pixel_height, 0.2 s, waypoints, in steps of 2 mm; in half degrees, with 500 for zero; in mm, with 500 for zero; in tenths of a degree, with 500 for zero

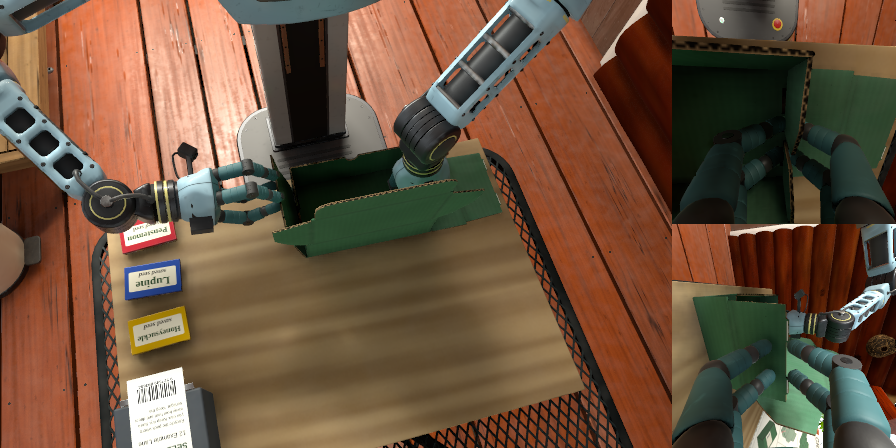R -92 678 349, 95 21 22, 20 -98 5, 15, tips 19 -20 130, 19 11 129, -19 12 128, -19 -18 130. L 144 796 398, 10 99 5, 96 -11 25, 0, tips 17 9 128, 19 -5 127, -19 -6 126, -19 8 128. Base. Camera 1560, 0 92 40, 100 0 0

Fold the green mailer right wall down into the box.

R283186443505501476513t500497501i500512502m500511503r500494502 L416197378502500500500t500493497i500508496m500511496r500486494 B500500500
